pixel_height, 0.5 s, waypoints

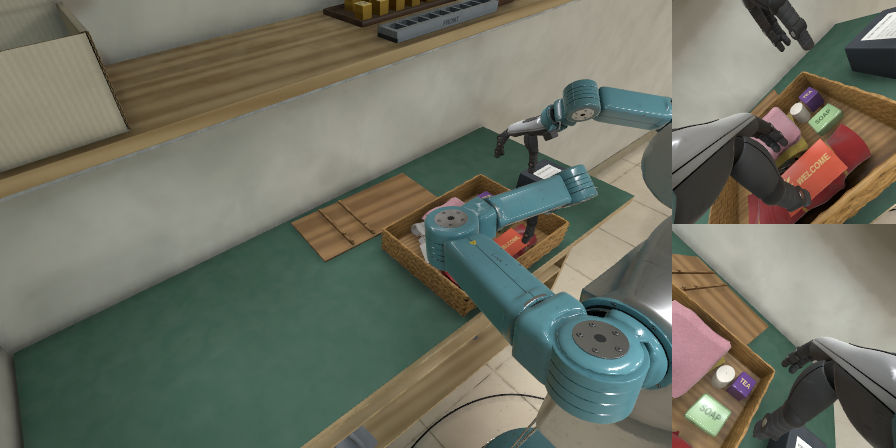R 432 612 910, 0 100 0, -56 0 83, 85, tips 15 -3 125, 21 97 126, 4 96 125. L 386 696 740, 0 100 0, 56 0 -83, 70, tips 15 -5 125, 21 -89 126, 4 -89 125. Base. Camera 794, -4 66 75, 100 6 0

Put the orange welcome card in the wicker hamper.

R514159183500500500509t500496500i500504500m500505500 L504217140500500500512t500507500i500494500m500495500 B500500500
